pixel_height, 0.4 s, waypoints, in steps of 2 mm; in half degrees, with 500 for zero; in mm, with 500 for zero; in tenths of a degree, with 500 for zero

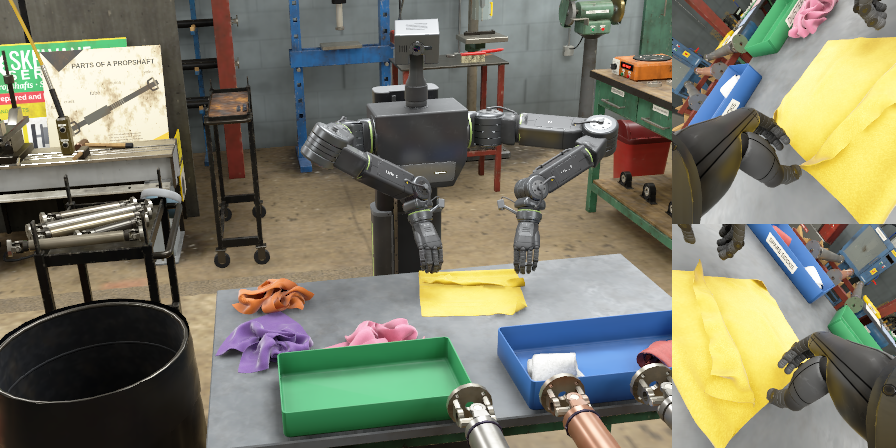R 216 846 1805, -4 100 8, 33 9 -94, 30, tips 13 18 104, 17 61 105, 3 61 105, -11 61 102, -23 63 91. L 445 847 1781, 4 100 9, 32 -10 94, 30, tips 13 -18 104, 17 -61 105, 3 -60 105, -11 -61 102, -23 -63 92. Base. Camera 1735, -2 37 93, 100 4 0

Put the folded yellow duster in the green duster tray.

R430263446495505497501t500499500i501500501m500500500r500500500l500500500 L520261446493497503501t500500500i501500501m500500501r500500501l500500500 B500500500
